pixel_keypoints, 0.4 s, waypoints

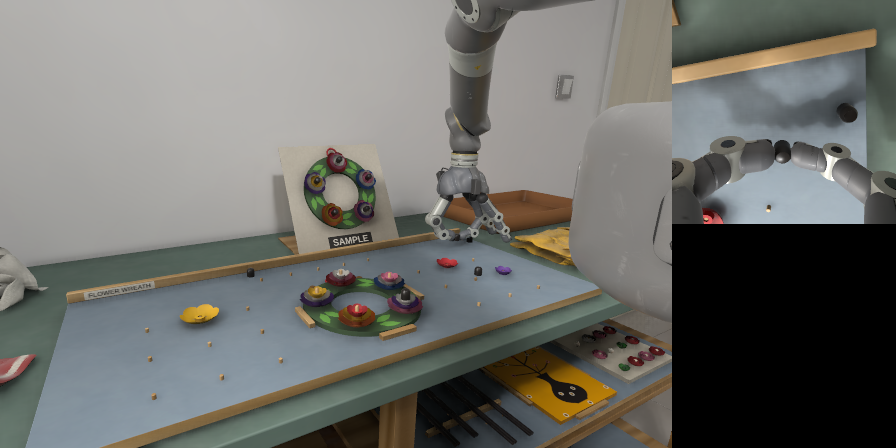R 291 35 956, -1 96 27, 97 -6 23, 11, tips 0 -19 158, 30 117 163, 0 15 160, -30 114 165. Base. Camera 327, 0 -96 -27

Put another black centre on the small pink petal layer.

R612428430605508432612507433t500502499i500490506m500496498r500492505 B500500500
